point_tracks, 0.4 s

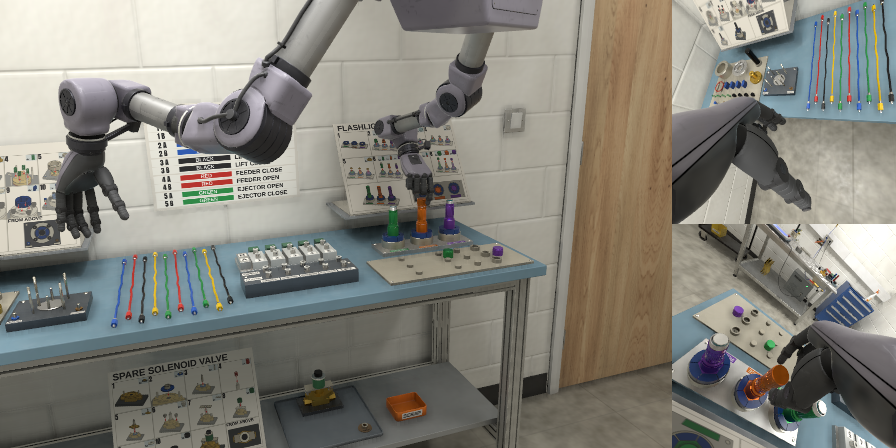R 258 -76 1642, 2 96 27, 31 25 -92, 23, tips 15 20 124, 23 73 126, 5 44 74, -11 40 66, -27 38 59. L -423 -4 1002, 35 93 7, 76 -24 -60, 96, tips 15 12 123, 26 -105 124, 5 -106 125, -16 -106 122, -40 -102 103. Base. Camera 1402, -3 -96 -28
0: (421.2, 158.5, 1.610)
1: (417.2, 196.5, 1.662)
2: (423.7, 199.5, 1.622)
3: (0.015, 0.020, 0.124)
4: (0.023, 0.073, 0.126)
5: (0.005, 0.044, 0.074)
6: (-0.011, 0.040, 0.066)
7: (-0.027, 0.038, 0.059)
10: (80.8, 159.3, 0.993)
11: (122.3, 213.0, 0.967)
12: (90.2, 227.9, 1.037)
13: (0.015, 0.012, 0.123)
14: (0.026, -0.105, 0.124)
15: (0.005, -0.106, 0.125)
16: (-0.016, -0.106, 0.122)
17: (-0.040, -0.102, 0.103)
base: (0.000, 0.000, 0.000)

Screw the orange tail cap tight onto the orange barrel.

0: (420.6, 158.4, 1.610)
1: (417.5, 196.6, 1.659)
2: (422.7, 199.1, 1.626)
3: (0.015, 0.025, 0.124)
4: (0.022, 0.067, 0.126)
6: (-0.012, 0.040, 0.066)
10: (80.7, 159.2, 0.993)
11: (122.2, 212.9, 0.967)
12: (90.1, 227.9, 1.036)
